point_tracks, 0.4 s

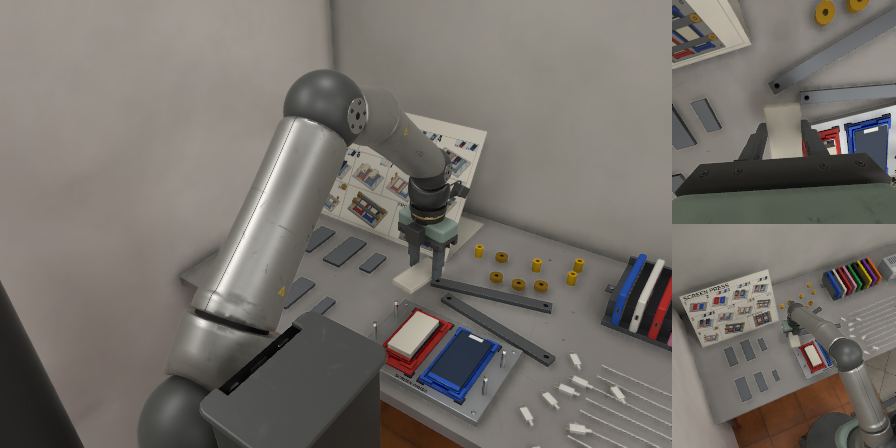R 180 86 1089, 5 84 55, 66 38 -65, 47. Camera 757, -5 -84 -55
0: (426.8, 215.4, 1.023)
1: (412.0, 258.6, 1.110)
2: (437.6, 273.2, 1.067)

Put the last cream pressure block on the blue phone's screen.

0: (464.9, 253.0, 0.942)
1: (445.1, 298.1, 1.026)
2: (475.0, 312.4, 0.989)
